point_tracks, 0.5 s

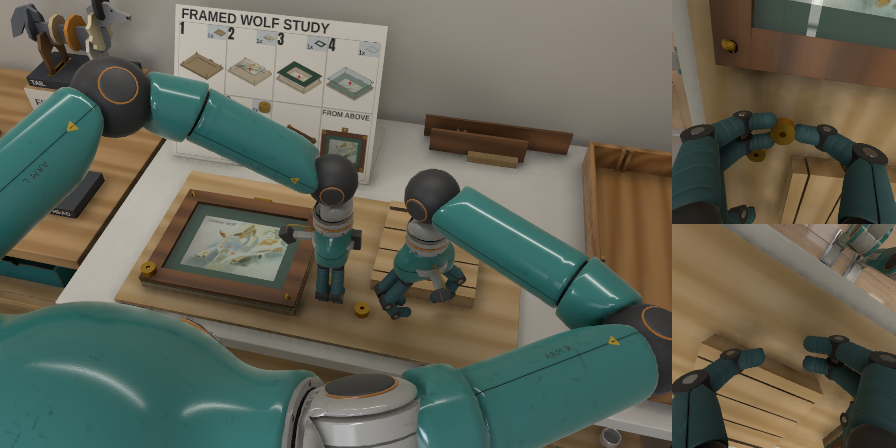R 130 127 960, 2 69 72, -95 23 -19, 37, tips 0 -27 129, 12 27 130, -12 26 131. L -2 101 1014, 1 69 73, 16 -72 68, 16, tips 0 18 128, 12 -15 130, -12 -16 130. Base. Camera 1636, -2 -69 -73
0: (424.2, 253.8, 0.873)
1: (434.7, 299.5, 0.965)
2: (401.1, 308.9, 0.954)
3: (0.000, -0.027, 0.129)
4: (0.012, 0.027, 0.130)
5: (-0.012, 0.026, 0.131)
10: (332.8, 234.9, 0.927)
11: (335.8, 275.3, 1.026)
12: (332.3, 292.6, 1.001)
13: (0.000, 0.018, 0.128)
14: (0.012, -0.015, 0.130)
15: (-0.012, -0.016, 0.130)
base: (0.000, 0.000, 0.000)

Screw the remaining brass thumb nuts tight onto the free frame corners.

0: (410.8, 244.6, 0.866)
1: (418.2, 286.6, 0.965)
2: (392.2, 305.9, 0.940)
3: (0.000, -0.027, 0.130)
10: (301.8, 195.7, 0.919)
11: (303.3, 244.0, 1.013)
12: (307.4, 253.1, 0.999)
13: (0.000, 0.011, 0.126)
14: (0.012, -0.008, 0.128)
15: (-0.012, -0.010, 0.128)
